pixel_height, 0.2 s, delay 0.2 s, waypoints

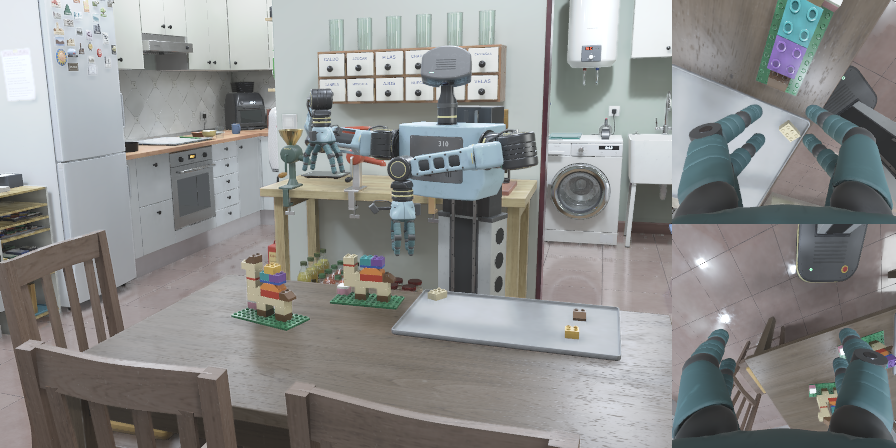R -48 275 2186, 0 100 0, 74 0 -67, 112, tips 19 -66 131, 19 66 131, -19 66 131, -19 -66 131. L 173 454 1803, 0 100 -3, -2 3 100, 44, tips 19 30 131, 19 -30 131, -19 -30 131, -19 30 131. Camera 609, 0 21 98, 100 2 0

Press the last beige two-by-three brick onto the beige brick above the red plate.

R322167334500500500500t500500500i500500500m500500500r500500500 L419256125502465499499t500500500i500500500m500501499r500499500
